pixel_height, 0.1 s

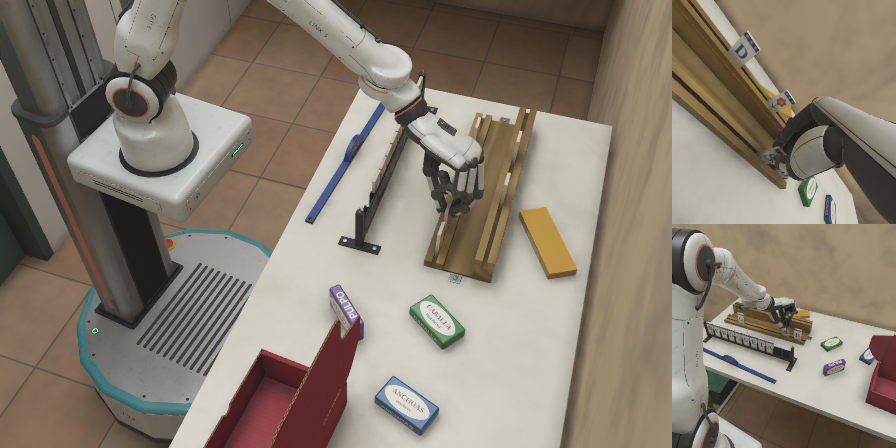R 202 1041 953, -1 93 -36, 95 -10 -30, 5, tips 21 51 177, 34 78 178, 9 77 178, -14 57 94, -31 55 85. Base. Camera 1118, -2 75 66, 100 2 0

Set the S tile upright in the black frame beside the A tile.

R450199089500500500498t500502499i499498500m500499499r500500500l501500500
